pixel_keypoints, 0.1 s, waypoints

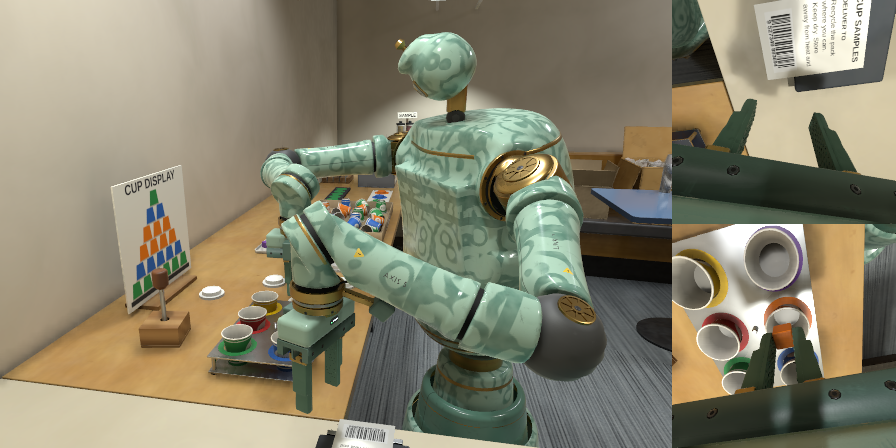R -76 132 968, 1 96 28, 98 5 -19, 19. L -23 218 637, 0 96 28, -53 23 -82, 57. Base. Camera 518, -1 -96 -28

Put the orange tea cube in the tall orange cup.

R460519491453603490469605491 L481619498465766500497721500 B501500500
